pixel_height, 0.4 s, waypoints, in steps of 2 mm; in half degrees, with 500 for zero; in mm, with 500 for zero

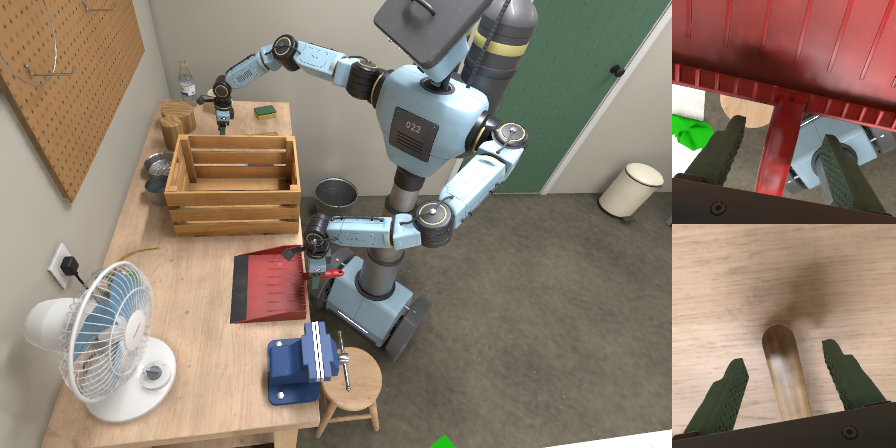R -382 946 1359, -14 99 -2, -27 -1 96, 65. L 35 959 673, 0 100 0, -13 0 99, 65. Camera 1851, 8 73 68, 99 -11 0

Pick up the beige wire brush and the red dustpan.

R220137439500500500500 L312277440500499500500
